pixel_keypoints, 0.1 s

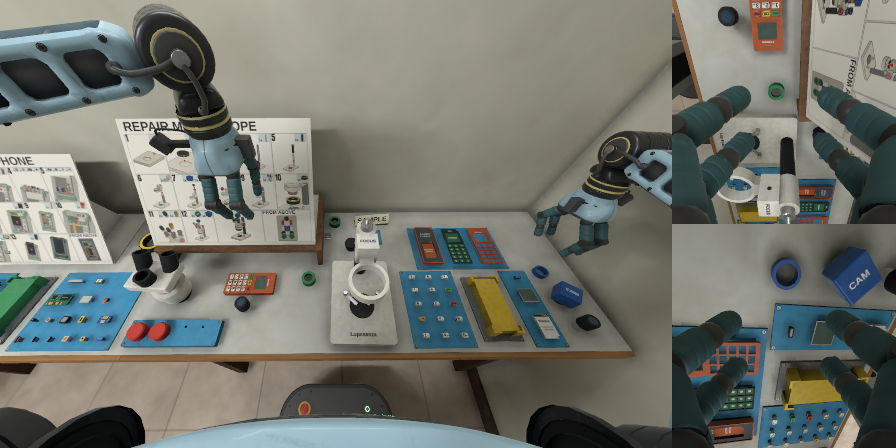R 541 40 544, -1 78 62, 15 61 -77, 54, tips 19 -35 131, 19 35 131, -19 35 131, -19 -35 131. L -169 -43 406, 1 64 77, 2 -77 64, 42, tips 19 29 131, 19 -29 131, -19 -30 131, -19 30 131. Base. Head 0 50. Camera 1369, 0 -64 -77

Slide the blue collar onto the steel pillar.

R746492576703532566727566560t500500500i500501500m500500500r500500500 L379371500411445504401484495i500499500m500500500r500501500 E499500
